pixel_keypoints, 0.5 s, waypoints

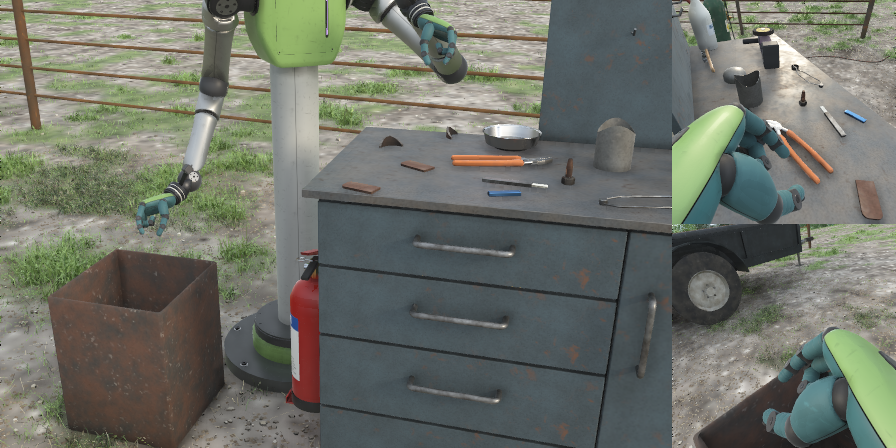R -529 20 2122, 5 88 -48, -95 -10 -29, 18, tips 15 23 125, 15 70 126, 7 43 72, -10 41 62, -21 39 56. L 252 -410 1855, -15 96 -25, -92 -4 40, 18, tips 15 -23 124, 15 -70 125, 7 -43 74, -10 -40 66, -21 -39 59. Camera 1409, 0 -93 -37

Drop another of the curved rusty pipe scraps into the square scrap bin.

R328413466342467469325466463t500500500i500499500m500500502r500500503l500500503 L619164500617218481633214485t500500500i499501500m500500500l500500500
